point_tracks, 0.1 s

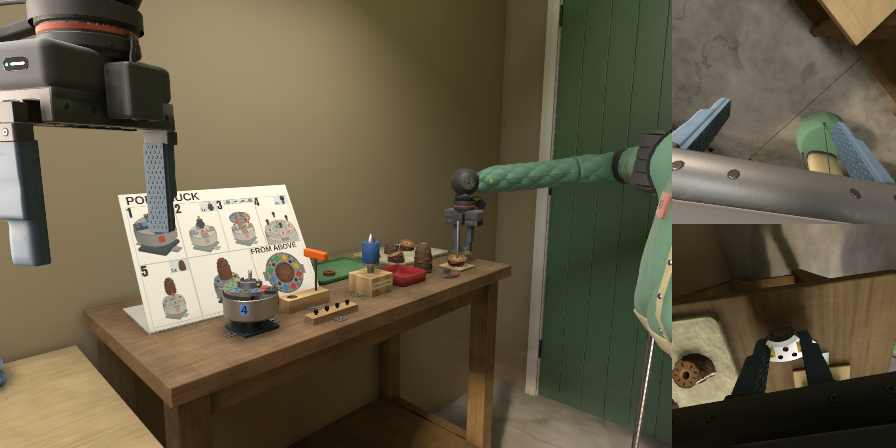R 411 74 1471, 1 99 15, 74 10 -67, 33. L -168 4 333, 1 99 16, 30 -15 94, 110. Base. Camera 350, -1 -99 -16
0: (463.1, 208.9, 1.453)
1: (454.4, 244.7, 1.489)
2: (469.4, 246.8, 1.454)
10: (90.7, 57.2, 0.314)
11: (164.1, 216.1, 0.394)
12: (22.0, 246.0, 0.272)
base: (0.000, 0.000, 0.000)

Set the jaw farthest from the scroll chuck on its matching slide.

0: (463.5, 190.4, 1.444)
1: (456.1, 227.0, 1.477)
2: (468.4, 228.4, 1.448)
10: (90.7, 57.2, 0.314)
11: (164.2, 216.1, 0.394)
12: (22.0, 246.0, 0.271)
